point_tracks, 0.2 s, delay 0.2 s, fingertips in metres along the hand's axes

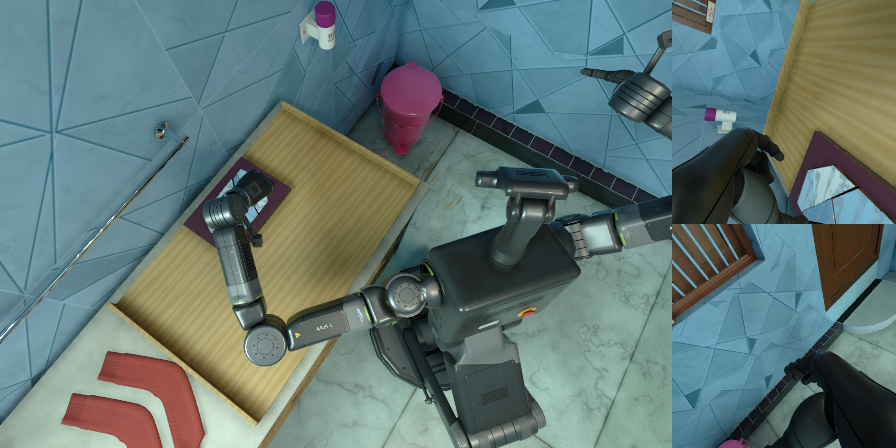R 629 -343 884, -18 -54 82, 96 7 25, 96, tips 15 -12 123, 21 106 124, 4 106 125, -13 107 122, -28 104 102. L -224 -89 1055, -33 -5 94, -75 61 -23, 47, tips 15 -4 124, 15 -89 125, 7 -44 74, -10 -41 65, -21 -39 59. Base. Camera 1103, -3 -33 -94
0: (650.4, 88.0, 0.785)
1: (586.0, 71.0, 0.869)
2: (625.2, 79.6, 0.898)
3 thumb: (0.015, -0.012, 0.123)
4 index: (0.021, 0.106, 0.124)
5 middle: (0.004, 0.106, 0.125)
6 ring: (-0.013, 0.107, 0.122)
7 little: (-0.028, 0.104, 0.102)
10: (260.4, 189.7, 0.942)
11: (244.1, 198.3, 1.047)
12: (263.7, 183.9, 1.062)
13 thumb: (0.015, -0.004, 0.124)
14 index: (0.015, -0.089, 0.125)
15 middle: (0.007, -0.044, 0.074)
16 ring: (-0.010, -0.041, 0.065)
17 little: (-0.021, -0.039, 0.059)
base: (0.000, 0.000, 0.000)

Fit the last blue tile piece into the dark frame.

0: (650.4, 87.9, 0.785)
1: (586.0, 70.9, 0.869)
2: (625.1, 79.5, 0.898)
10: (268.2, 188.8, 0.930)
11: (256.5, 207.4, 1.036)
12: (273.7, 190.3, 1.054)
14 index: (0.015, -0.090, 0.125)
15 middle: (0.007, -0.044, 0.073)
16 ring: (-0.010, -0.040, 0.066)
17 little: (-0.022, -0.039, 0.059)
